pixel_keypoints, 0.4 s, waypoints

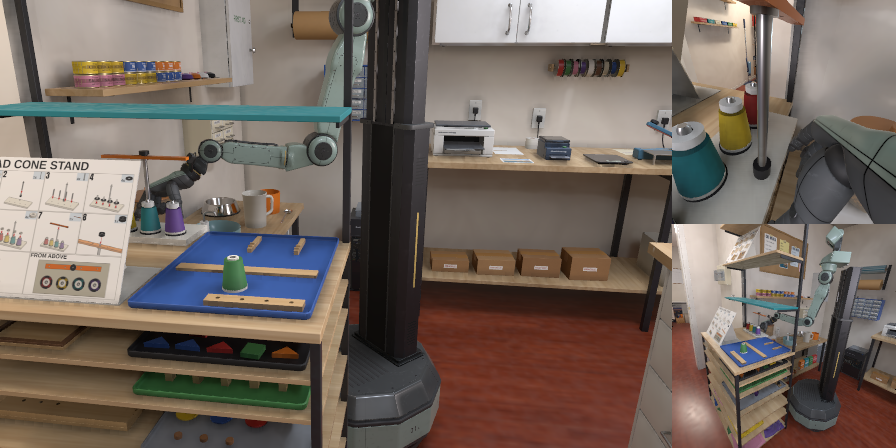R -525 -8 1490, -9 98 -20, -98 -5 17, 82, tips 16 -12 147, 20 127 148, 8 52 90, -13 48 80. Base. Camera 1327, 0 -95 -31

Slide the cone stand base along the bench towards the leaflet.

R327436497334496497307493495t507503501i506496502m501500500r500500500 B500500500
